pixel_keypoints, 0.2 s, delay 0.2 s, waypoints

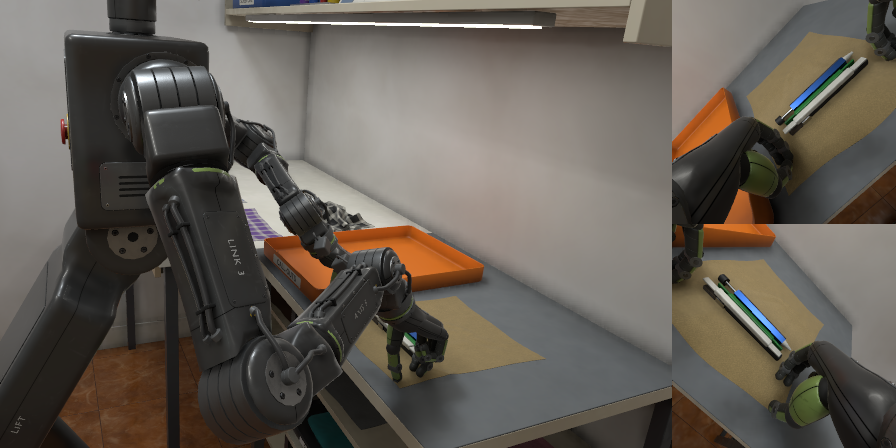R 119 238 939, -6 96 29, 81 -12 57, 27, tips 14 24 125, 23 66 125, 6 65 125, -10 40 66, -21 39 59. L 25 171 1134, -8 95 31, -96 1 -27, 0, tips 17 -45 118, 22 -57 123, 6 -60 122, -9 -41 60, -21 -41 54. Base. Camera 1318, 7 -95 -30

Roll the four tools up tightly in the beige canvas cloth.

R581616504568718511579712497t501506499i500494500m500492500r500500499l500500500 L519543501507627500520627502t498509506i501498503m501501504r500501507l500502506 B500500500
